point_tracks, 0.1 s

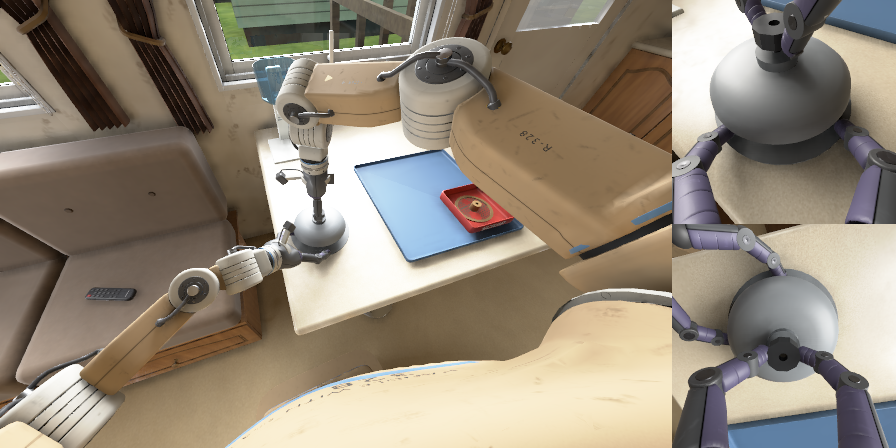R -46 -31 611, 0 62 78, -7 -78 62, 24, tips 0 -21 145, 0 19 146. L -76 52 633, 43 -15 89, 84 44 -33, 102, tips 0 60 146, 0 -59 146. Base. Head -22 51. Camera 1281, 0 -63 -78
0: (314.9, 175.9, 0.517)
1: (318.0, 217.8, 0.597)
2: (317.6, 205.3, 0.625)
3: (0.000, -0.021, 0.145)
4: (0.000, 0.019, 0.146)
10: (279.2, 253.5, 0.527)
11: (325.8, 252.6, 0.613)
12: (290.2, 231.8, 0.654)
13: (0.000, 0.060, 0.146)
14: (0.000, -0.059, 0.146)
base: (0.000, 0.000, 0.000)
head: (-0.382, 0.891)

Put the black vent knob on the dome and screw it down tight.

0: (315.1, 176.7, 0.518)
1: (319.1, 218.4, 0.598)
2: (316.8, 206.3, 0.625)
3: (0.000, -0.024, 0.145)
4: (0.000, 0.021, 0.146)
10: (279.1, 255.1, 0.534)
11: (322.9, 253.2, 0.622)
12: (292.1, 235.7, 0.659)
13: (0.000, 0.057, 0.147)
14: (0.000, -0.056, 0.147)
